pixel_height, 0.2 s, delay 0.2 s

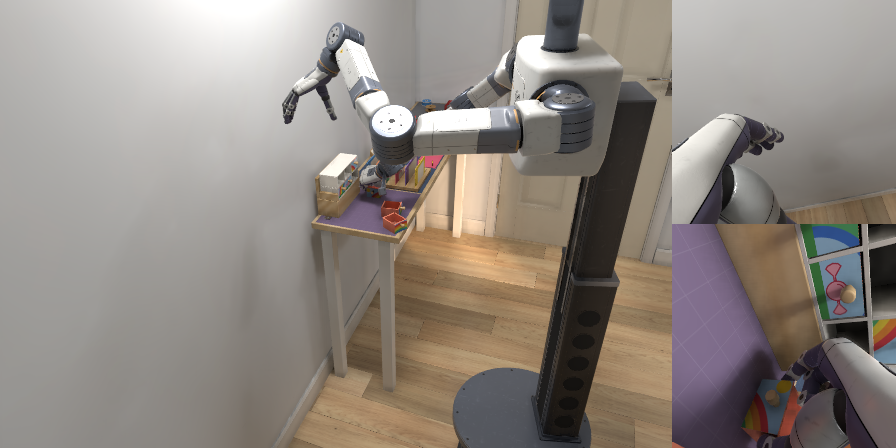R 78 988 1833, 20 82 53, -94 0 35, 35, tips 15 12 124, 15 80 126, 6 44 74, -10 40 65, -21 39 59. L -100 497 1351, 0 100 0, 99 0 -14, 96, tips 15 12 123, 21 -106 124, 4 -106 125, -13 -107 122, -28 -104 102. Camera 1020, -4 53 85, 100 7 0

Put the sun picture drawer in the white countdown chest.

R372184052500500500483t501520498i502480497m500500495r499500495l500500496 L310115522500500500500
